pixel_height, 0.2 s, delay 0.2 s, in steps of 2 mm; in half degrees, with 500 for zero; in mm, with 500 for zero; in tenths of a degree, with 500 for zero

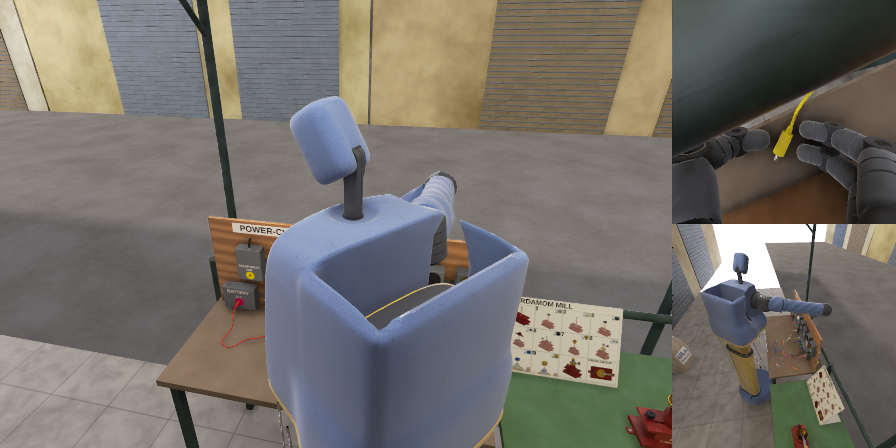R 72 1193 1498, 6 100 6, 74 0 -67, 32, tips 0 -28 158, 15 27 160, -15 27 160. Base. Camera 1197, -1 46 89, 100 1 0

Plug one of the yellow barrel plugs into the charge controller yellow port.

R354305002500500500488t500504500i500492500m500492500 B500500500
